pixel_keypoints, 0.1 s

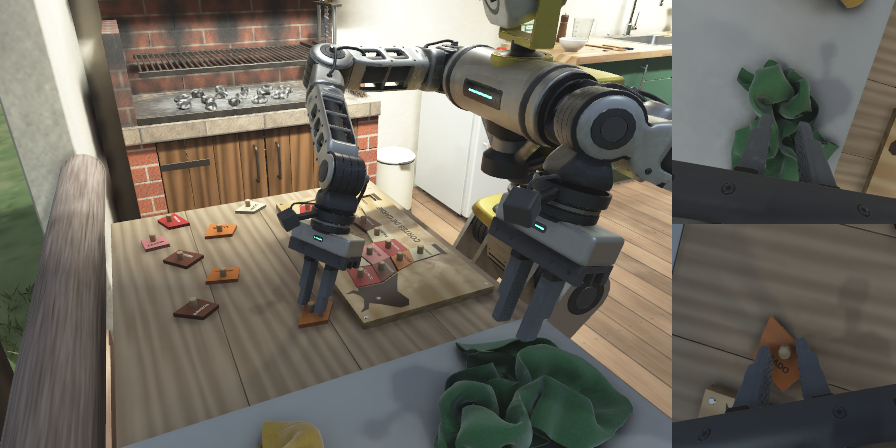R -37 124 776, -23 96 18, -79 -29 55, 25. L 189 99 505, -22 91 35, -44 -42 80, 25. Base. Camera 498, 0 -88 -47

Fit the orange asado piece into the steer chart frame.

R493507500483618506470608494 B500500500
